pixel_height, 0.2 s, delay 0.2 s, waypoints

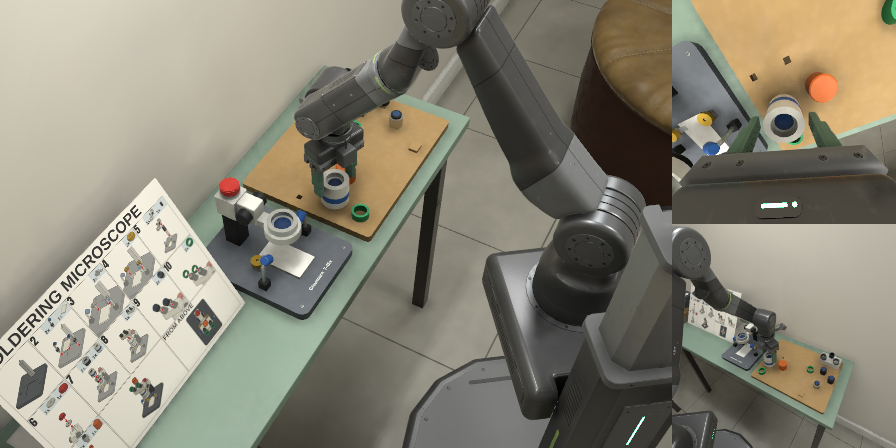R -11 1172 1086, 0 100 0, 76 0 65, 70. Base. Camera 1236, -1 77 64, 100 1 0

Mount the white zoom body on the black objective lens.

R334187042500500500500 B499500500
